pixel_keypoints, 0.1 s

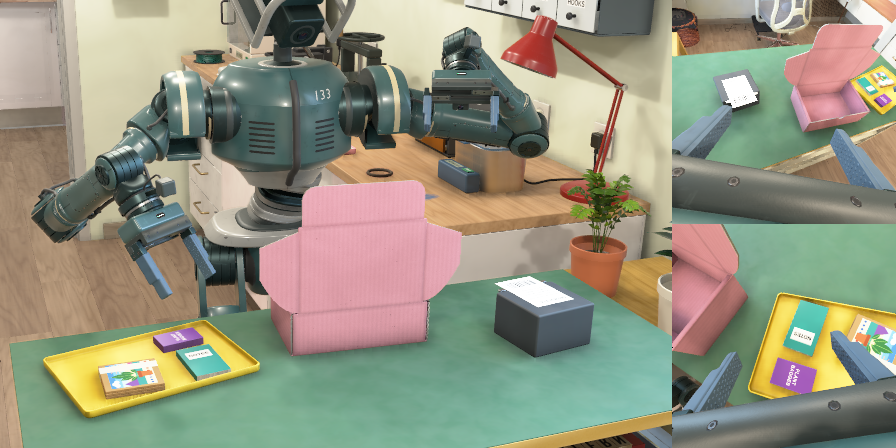R -238 88 1519, 52 85 -6, -50 25 -83, 99. L 229 -185 1768, -9 80 -60, -99 -2 12, 110. Base. Camera 697, 2 -95 -32

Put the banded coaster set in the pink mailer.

R304497481362586473301618482 L623281500
